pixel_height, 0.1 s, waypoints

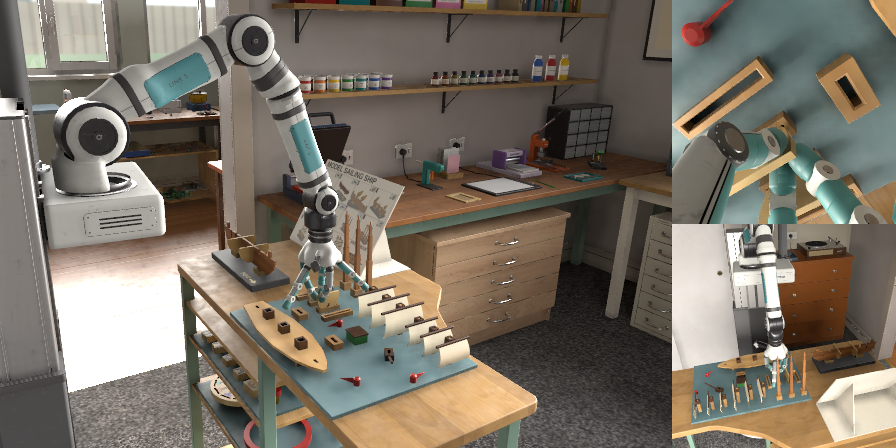R -31 648 1391, 0 100 0, -52 0 86, 4, tips 0 -11 147, 112 -37 130, 6 7 148, -7 8 147, -112 -36 130. Base. Camera 703, 0 31 95, 100 -2 0

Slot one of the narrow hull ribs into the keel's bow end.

R319294056500500500496t500513492i495501505m491488491r508490493l504502504 B500500500
